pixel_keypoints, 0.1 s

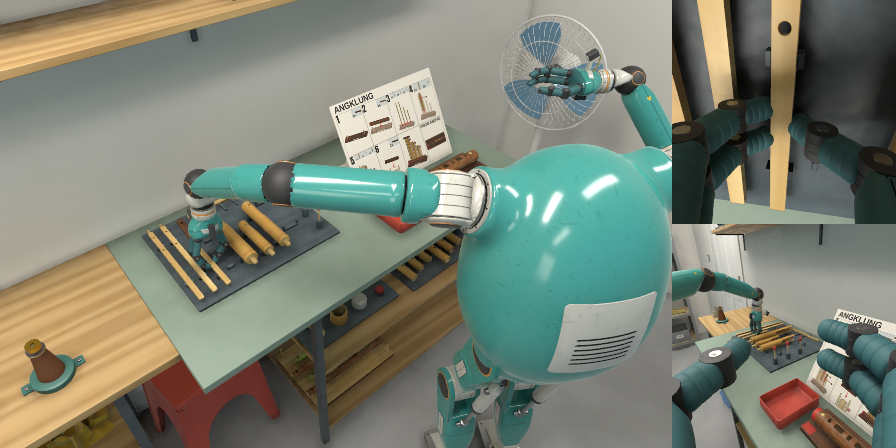R 511 -352 1235, -100 5 -4, -7 -66 74, 46, tips 0 -32 145, 12 31 146, -12 31 146. L -334 98 1312, -2 83 55, 78 -34 53, 7, tips 0 11 144, 12 -14 146, -12 -14 146. Base. Camera 961, -2 -75 -66

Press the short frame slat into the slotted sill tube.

R747288500707301498695281502t500500500i500500500m500500500 L369497500379551498371555502t500473484i500524488m500524488
